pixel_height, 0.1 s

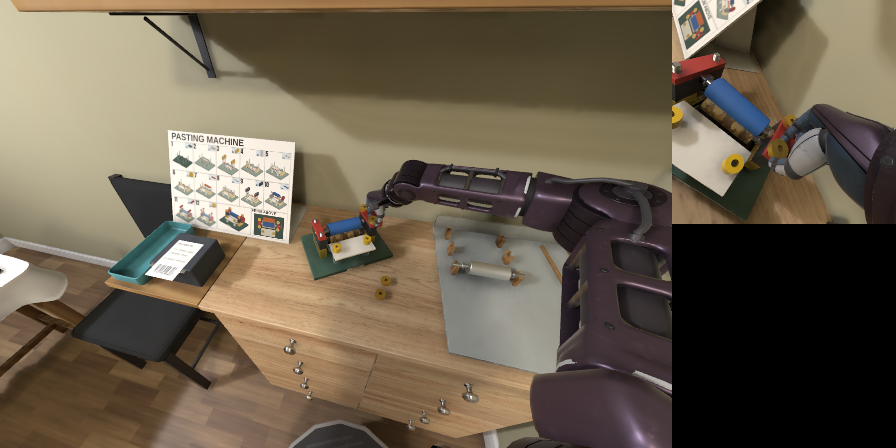R 104 413 465, 0 100 0, -36 0 93, 11, tips 13 22 104, 13 56 105, 6 36 60, -8 34 53, -18 33 48. Base. Camera 525, 0 68 73, 100 0 0

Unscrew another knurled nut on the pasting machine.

R373218112500466500489t501505499i501494499m500500498r500500499l501500499 B500500500
